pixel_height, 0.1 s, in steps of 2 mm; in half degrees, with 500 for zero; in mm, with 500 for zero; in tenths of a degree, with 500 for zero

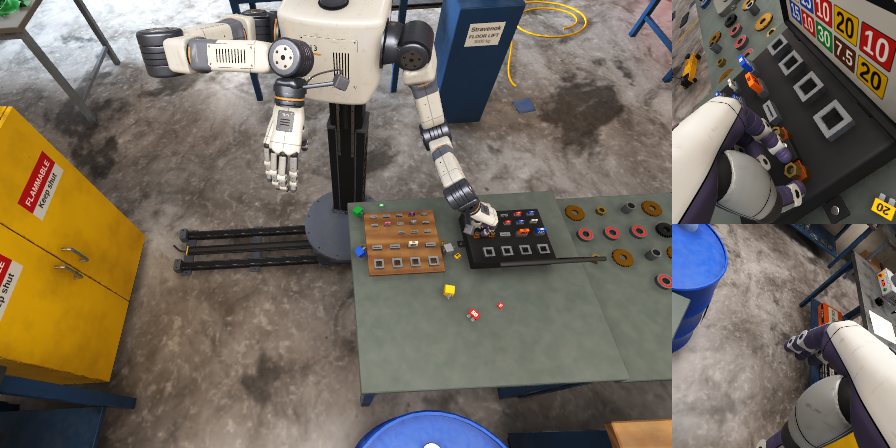R -111 639 524, 0 100 0, -22 0 -98, 96, tips 15 -12 123, 21 106 124, 4 106 125, -13 107 122, -28 104 102. L 418 1060 576, 0 100 0, -100 0 3, 9, tips 15 -29 124, 15 -64 125, 6 -43 74, -10 -40 66, -22 -39 59. Base. Camera 2019, -3 86 50, 100 4 0

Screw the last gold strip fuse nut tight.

R297165690 L477232478500497500498t500497500i500502500m500500500r500500500l500500500 B500500500
